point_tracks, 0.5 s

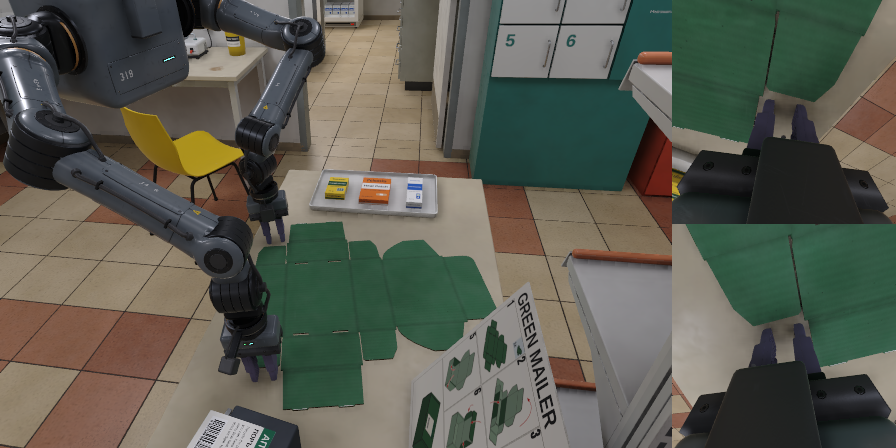R -133 272 844, 12 81 58, 99 -10 -6, 24. L -157 33 1184, 12 81 58, -99 16 -2, 24. Base. Camera 722, -3 -82 -58
0: (248.2, 326.1, 0.775)
1: (251.3, 371.2, 0.845)
2: (275.0, 369.2, 0.843)
10: (264.8, 196.6, 1.115)
11: (266.1, 236.9, 1.184)
12: (282.9, 234.2, 1.185)
base: (0.000, 0.000, 0.000)

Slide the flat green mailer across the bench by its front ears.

0: (248.0, 324.2, 0.786)
1: (251.2, 368.6, 0.857)
2: (274.5, 366.8, 0.854)
10: (264.9, 200.5, 1.111)
11: (266.2, 240.8, 1.180)
12: (283.1, 238.0, 1.181)
